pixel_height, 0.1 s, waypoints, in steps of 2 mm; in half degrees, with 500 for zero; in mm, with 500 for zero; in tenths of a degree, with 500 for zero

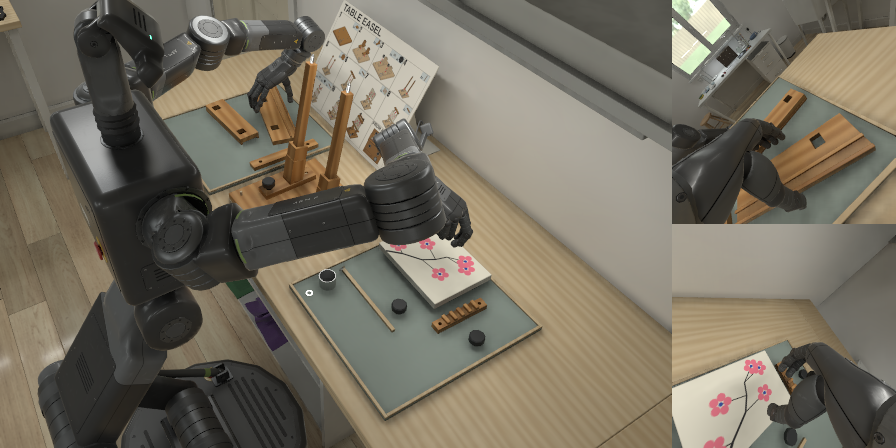R 209 876 865, -1 100 -1, 88 0 -47, 48, tips 15 15 125, 24 79 125, 6 78 125, -10 40 66, -21 39 59. L -179 967 1474, 0 100 0, 95 0 30, 86, tips 15 3 124, 21 -98 125, 4 -98 125, -12 -98 122, -28 -98 106. Base. Camera 1887, 0 70 71, 100 0 0

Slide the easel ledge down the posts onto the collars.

R441232505500500500501i500500500m500500500r500501499l500500499 L272107450500500500501t499501500i500500500m500500500r500500500l500499499 B500500500
